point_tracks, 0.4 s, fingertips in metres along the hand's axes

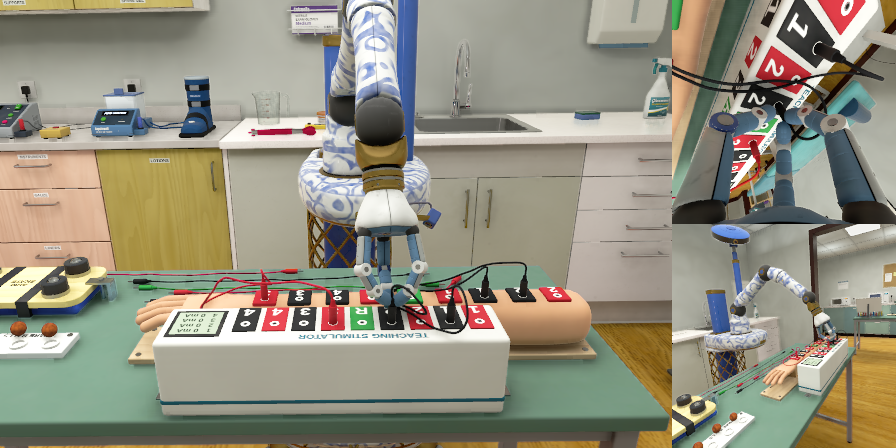R 76 102 719, 5 99 -14, 4 -14 -99, 9, tips 0 -20 147, 10 4 144, -7 4 142. Base. Camera 1297, -2 -94 -34
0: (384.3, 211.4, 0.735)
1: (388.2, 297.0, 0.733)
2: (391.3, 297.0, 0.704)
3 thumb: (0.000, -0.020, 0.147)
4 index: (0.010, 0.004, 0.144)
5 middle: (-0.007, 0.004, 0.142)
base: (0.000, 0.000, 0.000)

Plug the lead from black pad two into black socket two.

0: (385.2, 213.2, 0.736)
1: (387.9, 298.7, 0.745)
2: (393.3, 299.1, 0.695)
3 thumb: (0.000, -0.019, 0.146)
4 index: (0.021, 0.013, 0.147)
5 middle: (-0.023, 0.013, 0.148)
